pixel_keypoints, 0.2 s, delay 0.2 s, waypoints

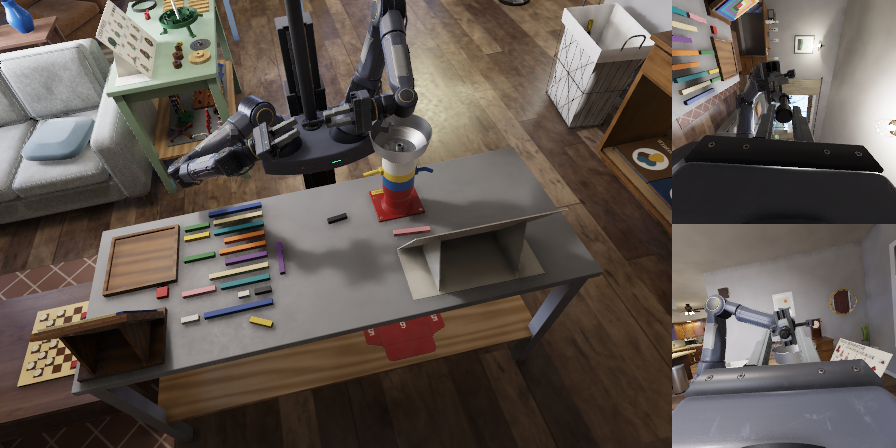R -119 -273 1165, 88 -40 -26, 21 81 -55, 36. L -21 -297 1168, -97 23 -4, -13 -67 -73, 23. Base. Camera 1151, -8 -62 -78

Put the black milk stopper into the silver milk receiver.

R415388504449351505451371505 L540320489500336507501344493 B500499500
